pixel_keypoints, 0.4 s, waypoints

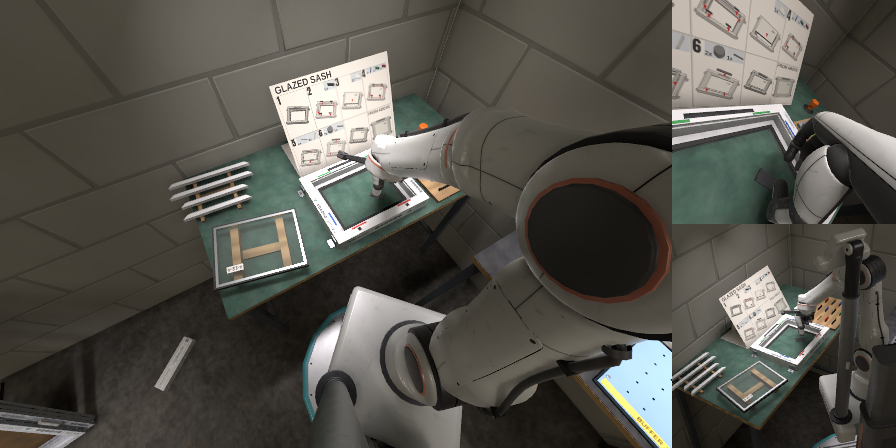R 146 -128 801, -1 48 88, 42 -79 44, 18, tips 24 39 155, 24 94 157, 9 62 105, -14 57 94, -30 56 85. Base. Camera 698, 0 -49 -87

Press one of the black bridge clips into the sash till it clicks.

R547422574539461569542451562t500500500i500499500m500500500r500500501l501500500 B500500500
